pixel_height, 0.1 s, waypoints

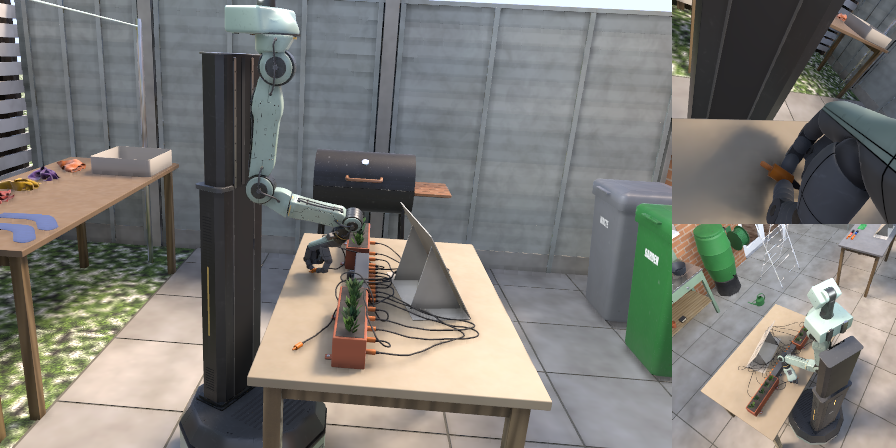R -37 789 1930, -10 99 -11, -73 0 68, 1, tips 22 40 128, 24 69 130, 8 52 80, -13 49 72. Base. Camera 803, 1 30 96, 100 -5 0

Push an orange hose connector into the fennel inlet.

R315265037500500500499t501509497i501492497m500500497r500501496 B500500500
